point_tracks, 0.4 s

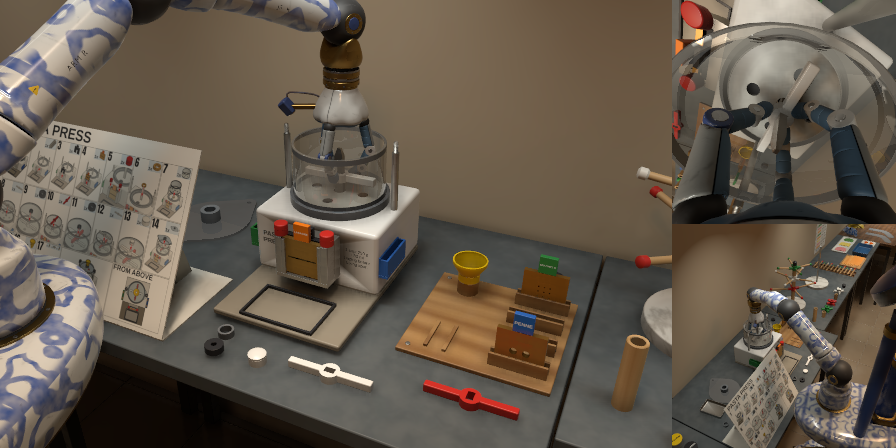R 7 -91 1138, -1 90 44, 48 -38 79, 23, tips 0 -22 145, 15 8 144, -17 9 145. Base. Camera 654, -2 -88 -48
0: (340.0, 102.2, 1.086)
1: (333.3, 174.5, 1.121)
2: (345.2, 166.5, 1.155)
3: (0.000, -0.022, 0.145)
4: (0.015, 0.008, 0.144)
5: (-0.017, 0.009, 0.145)
base: (0.000, 0.000, 0.000)

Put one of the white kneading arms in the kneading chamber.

0: (339.7, 113.5, 1.095)
1: (335.3, 183.3, 1.137)
2: (342.9, 177.9, 1.159)
3: (0.000, 0.006, 0.128)
4: (-0.002, -0.010, 0.131)
5: (0.005, -0.016, 0.126)
